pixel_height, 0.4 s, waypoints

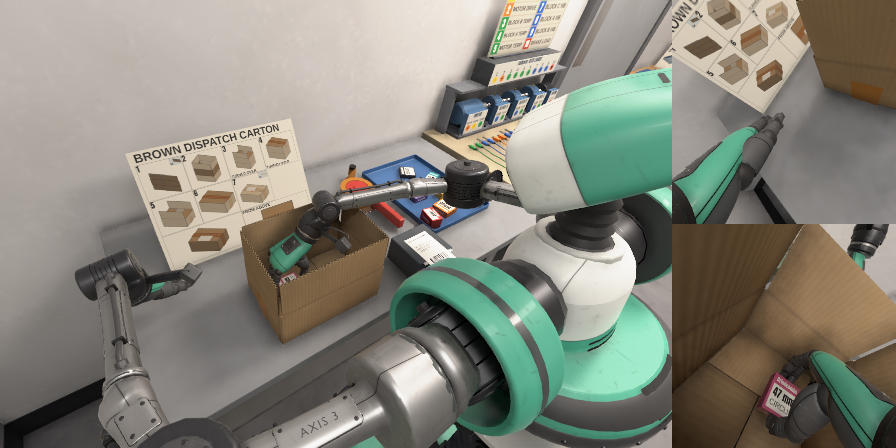R -68 669 521, 1 100 0, -83 0 -55, 49, tips 15 13 124, 24 77 125, 6 77 125, -10 43 56, -22 41 51. L -291 609 371, 4 97 -23, 20 -23 -95, 30, tips 55 -104 74, 27 -144 97, 5 -153 102, -17 -145 97, -39 -123 85. Base. Camera 692, 5 66 75, 100 -7 0

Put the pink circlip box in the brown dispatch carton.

R288284023500500500502t500498500i500502500m500502500r500500500l500500500 L165321082t500500501i500501501r500500500l500500500 B500500500
